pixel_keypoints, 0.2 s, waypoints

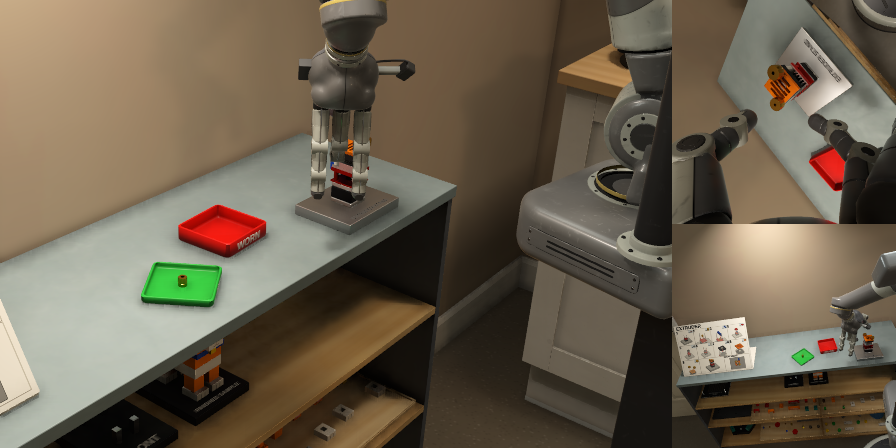R 1 -147 1614, -8 53 85, 2 85 -53, 62, tips 0 -45 176, 30 125 157, 0 40 178, -30 125 157. Camera 757, 6 -89 -45

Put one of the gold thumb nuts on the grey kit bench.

R506264506500328499500369504t500513500i500500500m500487500r500500500
